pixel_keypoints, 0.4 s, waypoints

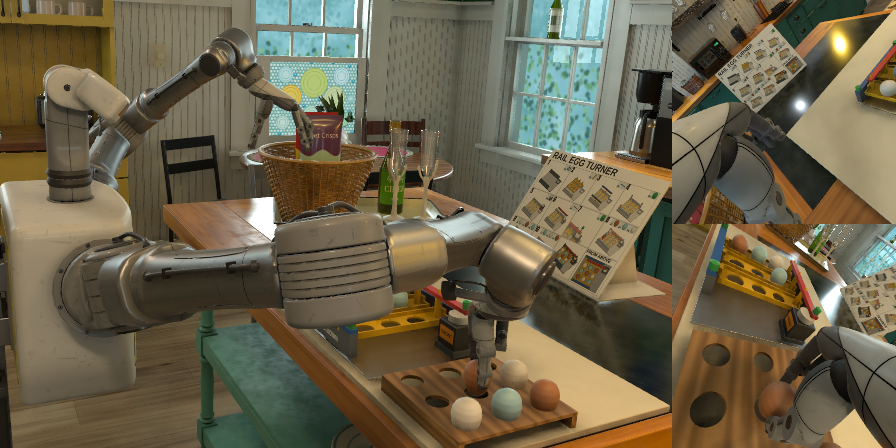R 213 218 1074, -5 96 27, 6 -27 96, 22, tips 14 23 134, 17 76 135, 7 47 74, -11 44 66. L -128 -180 1623, -4 96 26, -99 -1 -12, 104, tips 9 10 133, 25 -112 135, 6 -113 135, -11 -113 131. Base. Camera 561, 4 -96 -27

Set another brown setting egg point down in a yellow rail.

R624555545618669551616658536t501514498i501485497m500500495r500501495 L444299500 B500500500
